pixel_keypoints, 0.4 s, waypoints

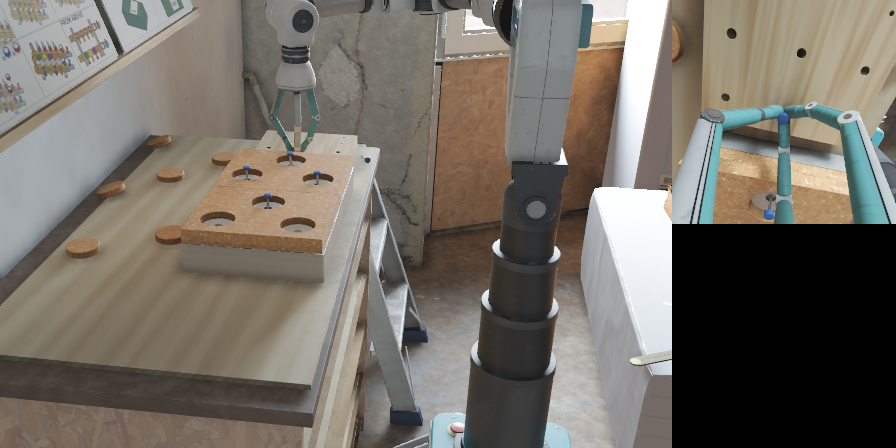R -87 -158 1807, -1 90 43, 91 18 -36, 0, tips 0 -8 198, 5 3 198, -5 3 197. Base. Camera 690, 1 -90 -43

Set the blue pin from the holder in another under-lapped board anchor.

R461285495459365494465366495t500507498i492494497m508494497 B500500500
